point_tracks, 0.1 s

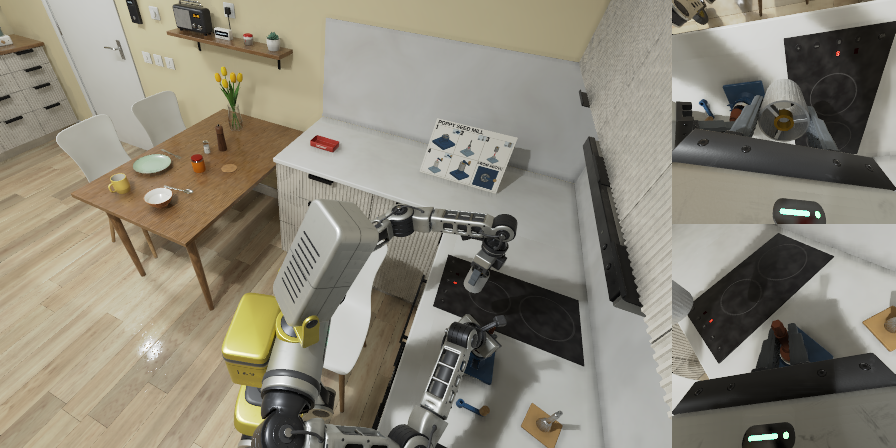R 459 329 1010, 67 21 72, 48 61 -63, 13. L 449 164 1071, -6 74 67, 71 -44 55, 57. Base. Camera 1058, 6 -74 -68
0: (473.8, 334.5, 0.924)
1: (484.5, 328.8, 1.020)
2: (493.0, 337.9, 0.999)
10: (491.1, 248.9, 0.990)
11: (482.7, 268.6, 1.092)
12: (470.9, 281.4, 1.050)
base: (0.000, 0.000, 0.000)

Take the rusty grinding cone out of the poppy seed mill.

0: (467.5, 335.4, 0.908)
1: (480.8, 331.3, 1.000)
2: (486.0, 336.9, 0.987)
10: (491.1, 248.8, 0.989)
11: (482.0, 269.3, 1.088)
12: (471.7, 280.4, 1.052)
